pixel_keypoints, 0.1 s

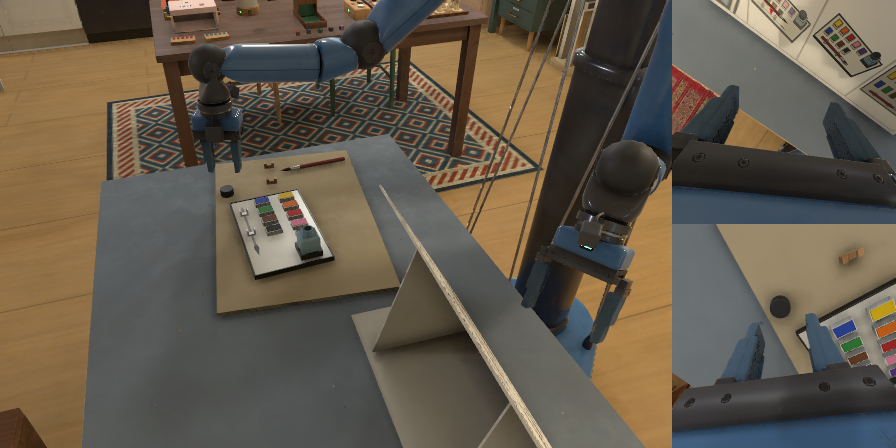R -241 -128 1138, 1 79 61, 100 2 -4, 47. L 328 133 759, -29 93 22, -67 -36 65, 94. Base. Camera 1505, -1 -79 -62

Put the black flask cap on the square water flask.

R380352519373425518404425519 L757521500 B500500500
